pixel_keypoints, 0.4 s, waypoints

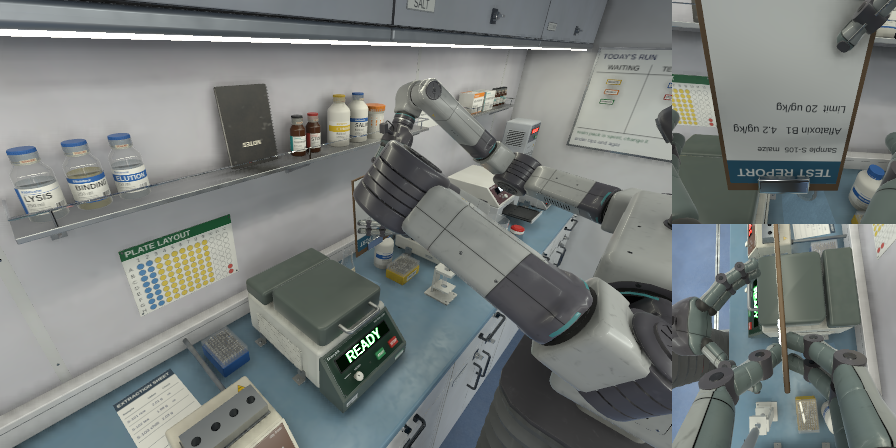R 135 -132 932, -33 94 6, -71 -29 64, 0, tips 0 -7 144, 12 7 146, -12 8 146. L 126 -27 912, -71 -28 64, 70 -34 63, 126, tips 0 97 130, 12 -95 133, -12 -96 133. Camera 811, 1 -88 -47

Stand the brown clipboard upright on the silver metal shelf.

R561368501549430500543428500t500523487i500482491m500483492 L571496531551469527518495530t500500500i500499499m500499499
